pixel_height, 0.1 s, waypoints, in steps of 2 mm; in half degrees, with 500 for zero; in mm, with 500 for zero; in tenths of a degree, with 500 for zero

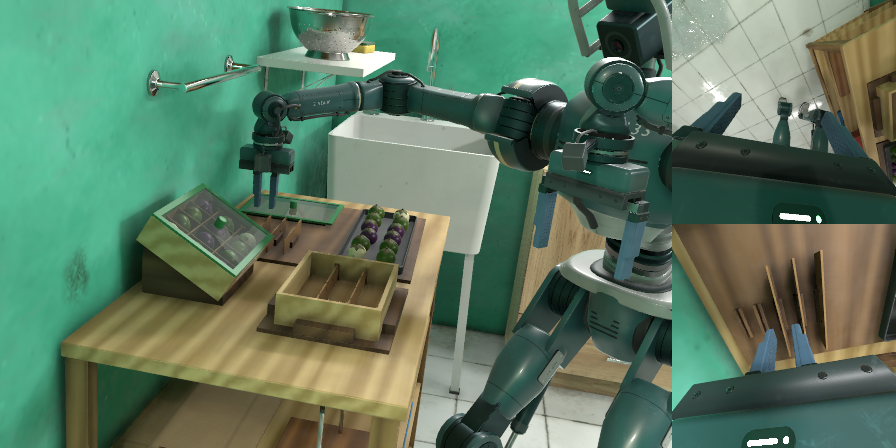R -114 462 1597, 1 100 1, 98 -1 -18, 22. L 333 288 892, 0 100 0, -61 0 79, 110. Base. Camera 1318, 3 30 95, 100 -9 0

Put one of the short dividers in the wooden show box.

R262200428500500501500 L580252515 B499500500
